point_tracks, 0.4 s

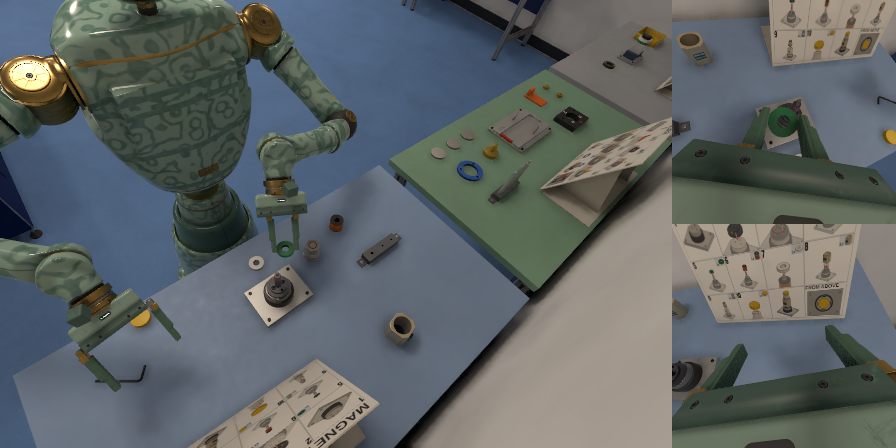R -351 247 634, 55 81 21, -67 57 -47, 110. L -117 50 793, 7 98 16, -98 10 -18, 39. Base. Camera 855, 10 -56 -82
0: (100.0, 307.6, 0.610)
1: (176.1, 331.7, 0.665)
2: (110.4, 385.1, 0.604)
10: (279.2, 192.7, 0.773)
11: (271.3, 246.1, 0.788)
12: (297.0, 243.3, 0.798)
base: (0.000, 0.000, 0.000)

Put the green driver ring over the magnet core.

0: (99.9, 307.6, 0.609)
1: (176.0, 331.7, 0.665)
2: (110.3, 385.1, 0.604)
10: (274.6, 201.6, 0.759)
11: (268.7, 255.5, 0.775)
12: (290.5, 253.0, 0.784)
